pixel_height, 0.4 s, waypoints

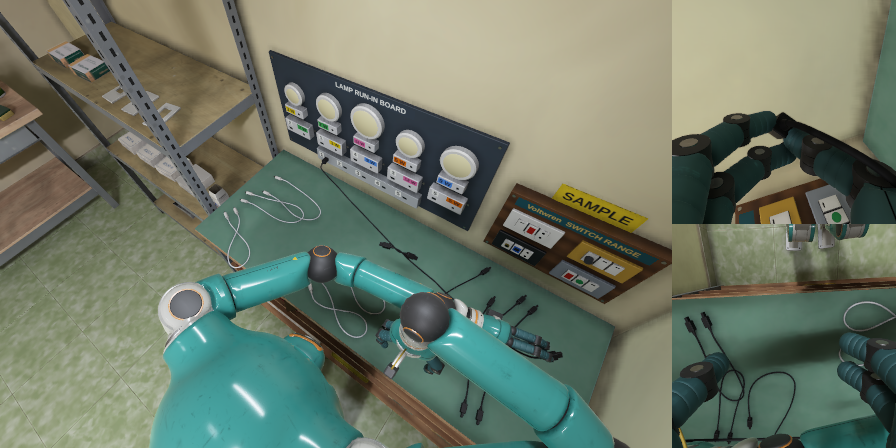R 95 741 165, -1 100 0, -79 -1 61, 80, tips 0 -49 146, 12 47 146, -12 47 146. L 388 785 174, 92 20 -35, -9 95 31, 0, tips 0 8 144, 12 -13 147, -12 3 143. Base. Camera 1024, -6 83 55, 100 7 0

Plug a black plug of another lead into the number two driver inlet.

R406352282500500500501t500500500i500501500m500501500 L544355233499500499500t500483490i500517493m500508496 B500500500
